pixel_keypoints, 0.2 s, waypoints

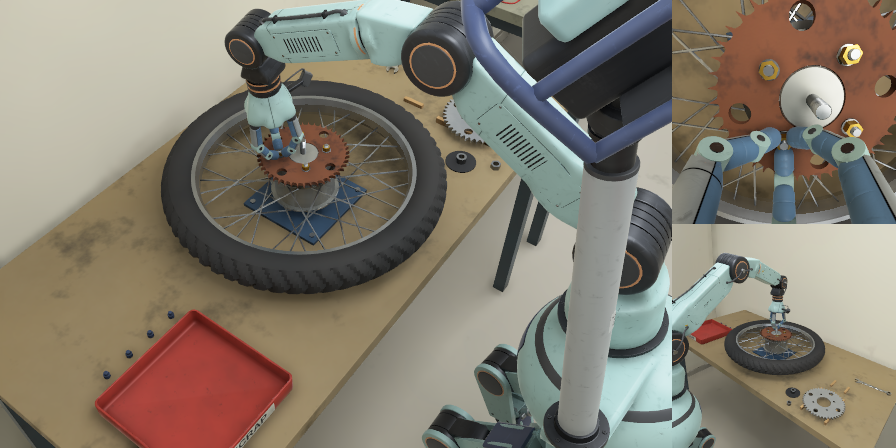R -108 -142 1373, 10 64 76, 23 73 -64, 8, tips 0 -12 146, 11 5 146, -10 6 146. Base. Camera 1083, -1 -66 -75

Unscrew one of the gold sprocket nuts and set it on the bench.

R432315500441382498444393502t500503499i496498499m504498499 B500500500
